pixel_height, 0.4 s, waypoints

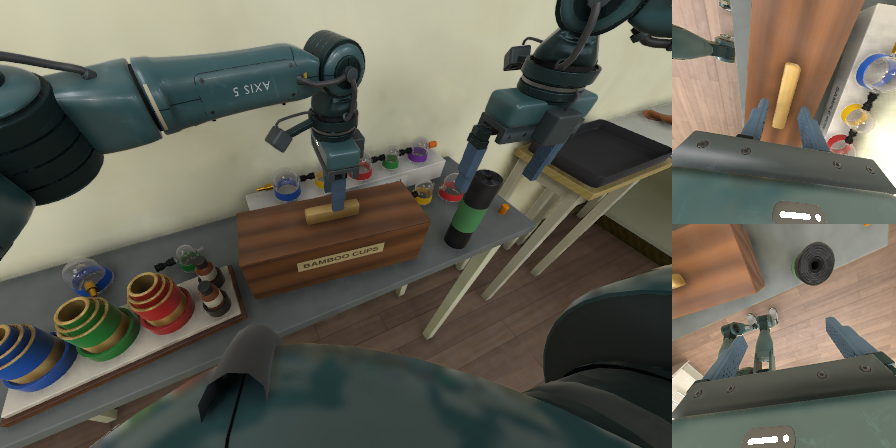R 243 241 318, 0 100 0, 97 0 24, 110. L -4 313 359, 0 100 0, -29 0 96, 42. Base. Camera 493, 0 74 68, 100 0 0

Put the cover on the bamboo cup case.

R497176252500500500500 L332209142500500500500 B500500500
